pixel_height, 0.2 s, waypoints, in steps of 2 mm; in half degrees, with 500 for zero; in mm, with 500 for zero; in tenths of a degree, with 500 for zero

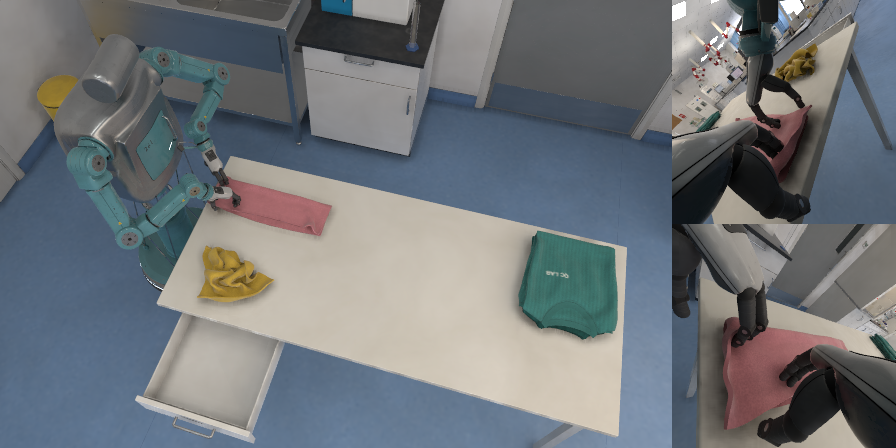R -493 1835 1212, -7 100 -3, 93 8 36, 60, tips 15 9 124, 21 84 126, 4 84 125. L -532 1833 1343, 5 100 -6, -61 8 78, 60, tips 15 -9 124, 21 -84 126, 4 -85 125. Base. Camera 2678, -3 85 52, 100 3 0

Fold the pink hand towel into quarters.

R224204421500500500500t500501500i500501500m500500500 L215177421498500499500t500500500m500500501 B500500500
